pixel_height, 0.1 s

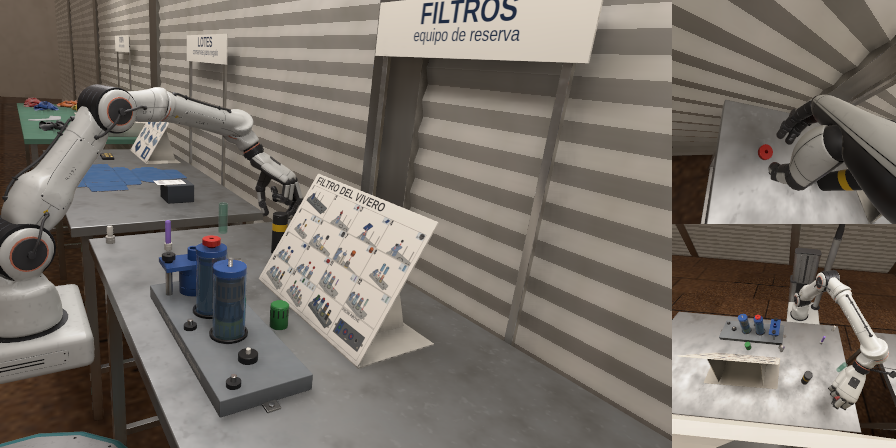R -151 436 1506, -1 100 -1, 100 1 4, 49, tips 21 31 176, 34 102 178, 9 102 178, -14 57 94, -31 56 84. Base. Camera 507, 3 29 96, 100 -9 0

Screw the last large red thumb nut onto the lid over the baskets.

R276214056501500500501t500500500i500500500m500500500r500500500l500500500 B500500500
